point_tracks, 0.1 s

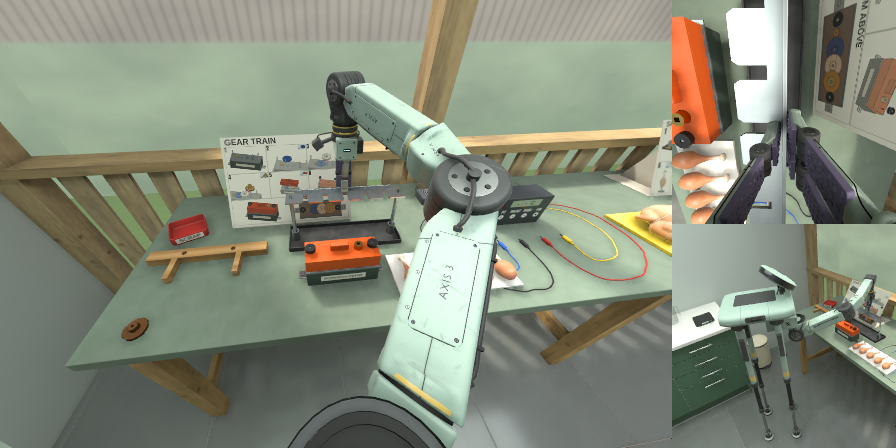R 24 -113 660, 1 78 62, -11 -62 78, 7. Base. Head 18 40. Camera 1319, 0 -77 -64
0: (343.7, 143.8, 0.586)
1: (343.7, 186.9, 0.650)
2: (342.4, 182.5, 0.670)
base: (0.000, 0.000, 0.000)
head: (0.307, 0.698)

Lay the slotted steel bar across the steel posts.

0: (343.8, 144.0, 0.586)
1: (344.0, 188.0, 0.646)
2: (342.2, 181.9, 0.675)
